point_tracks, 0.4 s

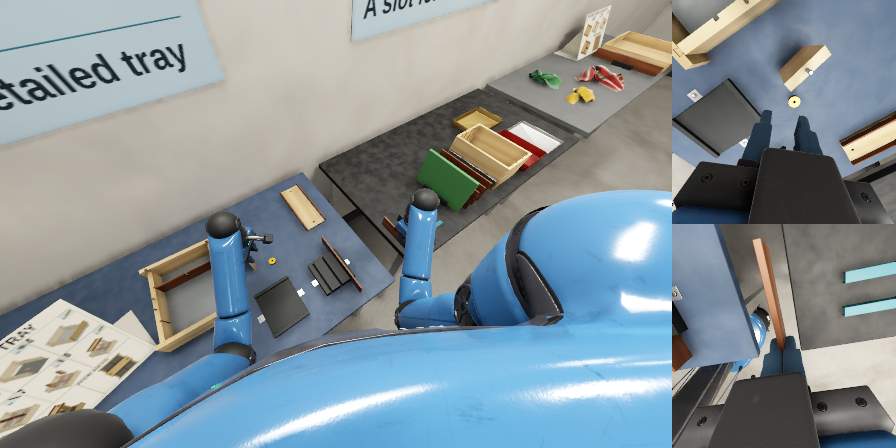R 247 52 831, -2 52 85, 82 -48 31, 5. L -286 103 756, -3 44 90, 14 -89 44, 30. Base. Camera 855, 0 -54 -84
0: (411.8, 219.8, 0.728)
1: (399.1, 238.7, 0.827)
2: (404.0, 235.3, 0.835)
10: (237.6, 240.2, 0.648)
11: (252.6, 246.6, 0.767)
12: (247.9, 260.7, 0.745)
base: (0.000, 0.000, 0.000)

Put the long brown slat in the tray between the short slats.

0: (411.7, 219.7, 0.728)
1: (399.5, 238.2, 0.828)
2: (403.5, 235.5, 0.834)
10: (277.9, 236.7, 0.663)
11: (289.9, 245.3, 0.780)
12: (282.1, 257.7, 0.758)
